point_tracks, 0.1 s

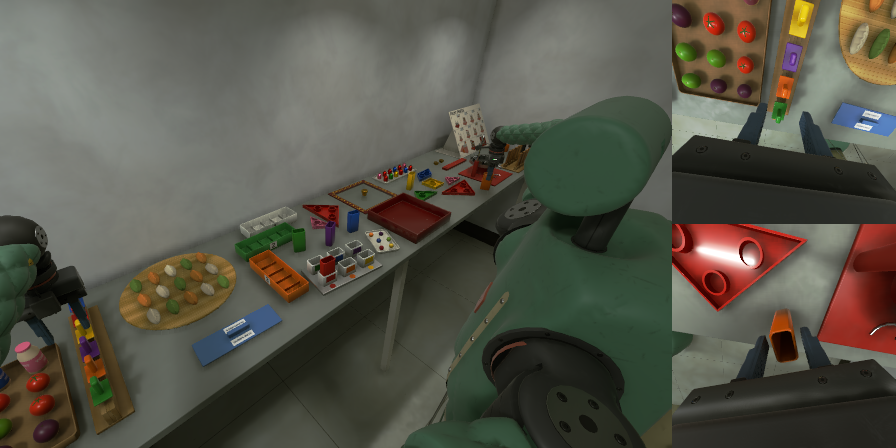R 778 -245 1607, -2 85 53, 37 -49 79, 46. L -525 206 614, -2 84 53, 74 -35 57, 46. Base. Camera 1515, 2 -84 -54
0: (494.3, 152.3, 1.543)
1: (487.5, 177.4, 1.581)
2: (487.4, 172.7, 1.633)
10: (35.8, 282.8, 0.550)
11: (86.2, 319.6, 0.633)
12: (44.2, 337.9, 0.595)
base: (0.000, 0.000, 0.000)

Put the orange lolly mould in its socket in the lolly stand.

0: (494.2, 152.3, 1.543)
1: (487.4, 176.5, 1.591)
2: (487.4, 173.5, 1.624)
10: (35.9, 282.7, 0.550)
11: (86.2, 319.6, 0.633)
12: (44.3, 337.9, 0.595)
